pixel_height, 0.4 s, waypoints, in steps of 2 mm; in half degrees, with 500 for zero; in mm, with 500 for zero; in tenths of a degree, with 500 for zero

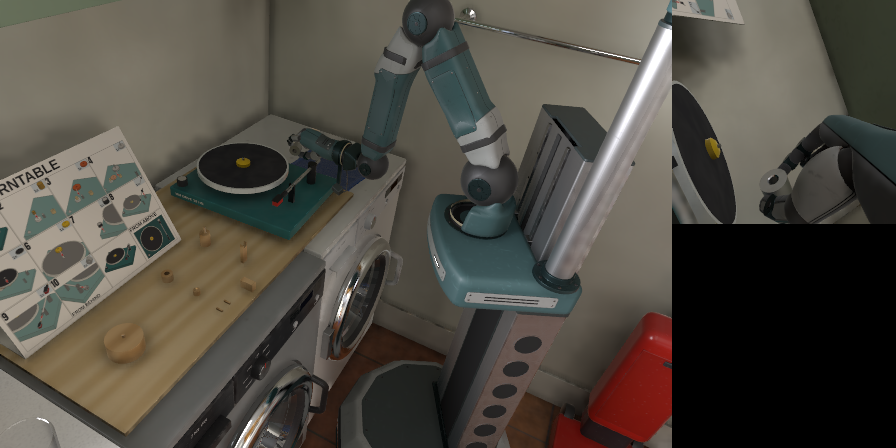R -43 653 1175, -48 59 65, -72 -69 10, 13, tips 15 28 124, 15 67 125, 7 45 62. Base. Camera 1678, 6 60 80, 100 -9 0

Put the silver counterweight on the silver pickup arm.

R321148493503524519487t502517495i503484496m500500500 B500500500
